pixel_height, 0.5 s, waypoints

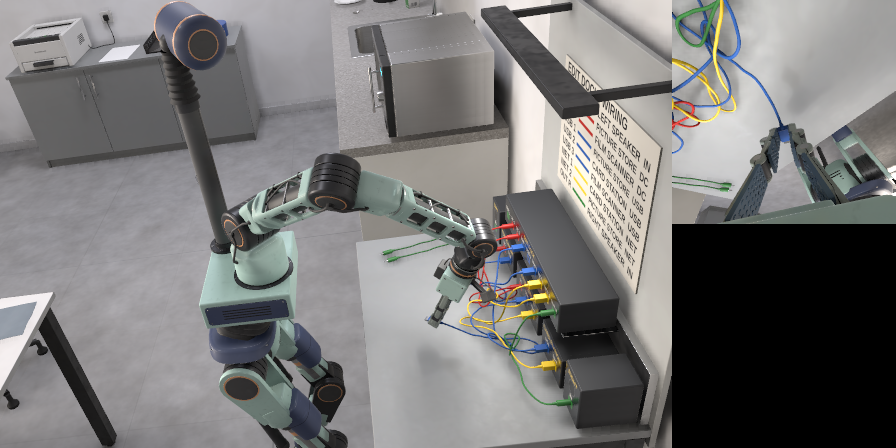R 106 1057 1129, -32 93 19, -51 0 -86, 17. Base. Camera 1160, -8 55 83, 99 13 0

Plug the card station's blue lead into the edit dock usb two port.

R446296139500574500483 B500500500
